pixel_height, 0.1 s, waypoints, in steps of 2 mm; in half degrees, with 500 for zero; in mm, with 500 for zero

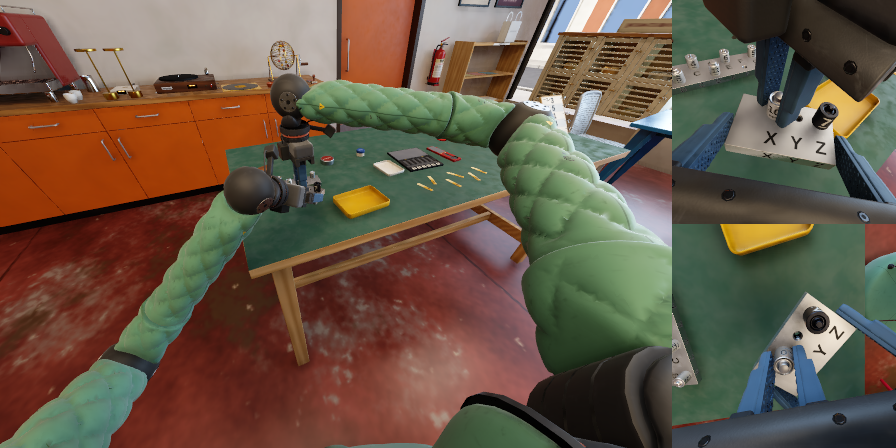R -95 324 558, 0 100 0, 44 0 -90, 20. L -94 340 527, 31 53 79, 93 0 -36, 100. Camera 1302, 0 65 76, 100 0 0

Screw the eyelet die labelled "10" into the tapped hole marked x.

R300181490500500500514 L300192482500501500490
